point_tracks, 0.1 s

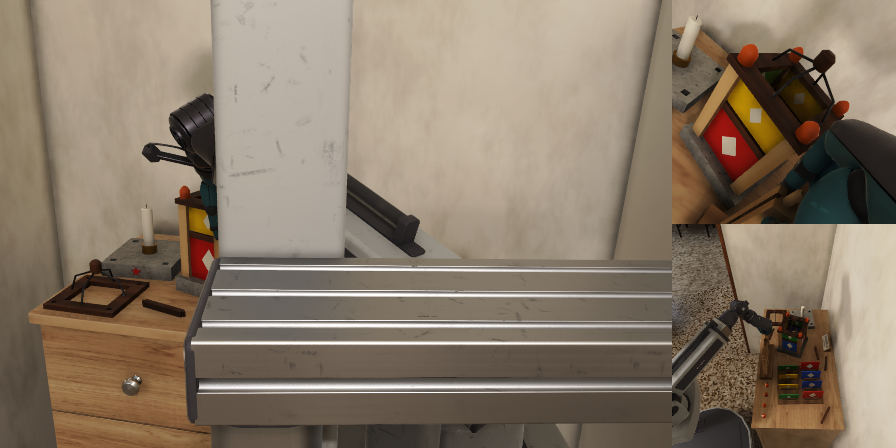R -196 8 1077, -2 94 33, 17 -32 93, 0, tips 15 33 122, 16 63 122, 7 32 74, -8 28 67, -16 30 59. Base. Camera 1492, 3 -95 -33
0: (218.1, 158.9, 1.037)
1: (218.7, 229.4, 1.067)
2: (222.7, 225.6, 1.086)
3: (0.015, 0.033, 0.122)
4: (0.016, 0.063, 0.122)
5: (0.007, 0.032, 0.074)
6: (-0.008, 0.028, 0.067)
7: (-0.016, 0.030, 0.059)
base: (0.000, 0.000, 0.000)

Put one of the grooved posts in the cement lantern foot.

0: (215.9, 144.7, 1.032)
1: (216.6, 215.8, 1.063)
2: (220.6, 212.3, 1.081)
3: (0.016, 0.045, 0.119)
4: (0.018, 0.053, 0.120)
5: (0.007, 0.032, 0.072)
6: (-0.008, 0.028, 0.065)
